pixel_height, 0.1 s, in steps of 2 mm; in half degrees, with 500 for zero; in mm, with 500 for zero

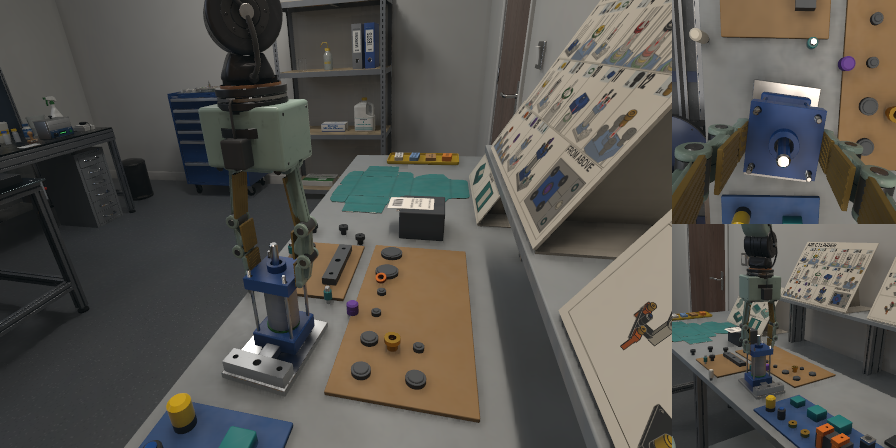R -108 297 507, 0 100 0, 93 0 -37, 75. Camera 1248, -2 42 91, 100 5 0

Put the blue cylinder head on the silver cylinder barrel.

R276265474500500500514
